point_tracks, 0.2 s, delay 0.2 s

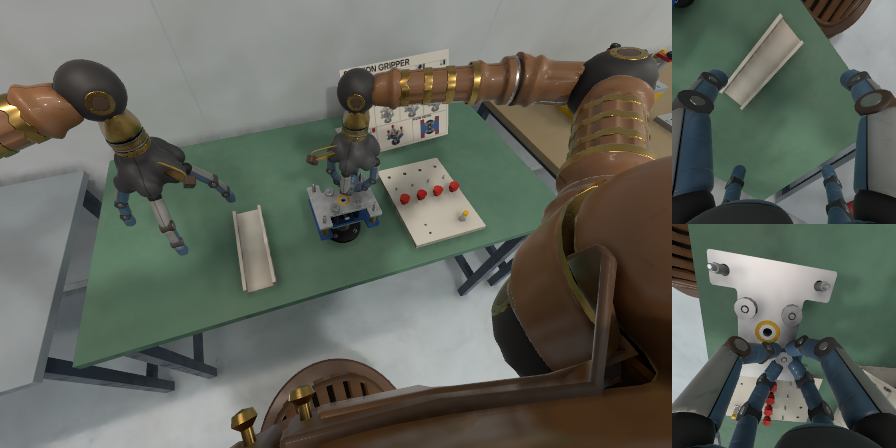R 43 -108 799, 0 55 84, 33 -79 52, 18, tips 0 -19 177, 19 -3 178, 3 18 177, -18 2 177. L -354 -37 649, 0 55 83, 30 79 -53, 195, tips 0 110 179, 110 0 179, 0 -110 179, -109 0 179. Camera 765, 0 -55 -83
0: (352.4, 152.4, 0.699)
1: (348.3, 189.6, 0.789)
2: (352.3, 179.9, 0.809)
3: (0.000, -0.019, 0.177)
4: (0.019, -0.003, 0.178)
5: (0.003, 0.018, 0.177)
6: (-0.018, 0.002, 0.177)
10: (151.6, 169.6, 0.549)
11: (180.4, 246.6, 0.592)
12: (179.3, 173.8, 0.705)
13: (0.000, 0.110, 0.179)
14: (0.110, 0.000, 0.179)
15: (0.000, -0.110, 0.179)
16: (-0.109, 0.000, 0.179)

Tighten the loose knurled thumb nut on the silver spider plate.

0: (352.2, 152.1, 0.698)
1: (348.8, 187.4, 0.792)
2: (351.3, 181.6, 0.804)
3: (0.000, -0.006, 0.170)
4: (-0.001, 0.002, 0.167)
5: (-0.001, 0.000, 0.167)
6: (0.001, -0.003, 0.166)
10: (151.4, 169.8, 0.548)
11: (180.3, 246.7, 0.592)
12: (179.2, 173.9, 0.705)
13: (0.000, 0.109, 0.179)
14: (0.109, 0.000, 0.179)
16: (-0.109, 0.000, 0.180)
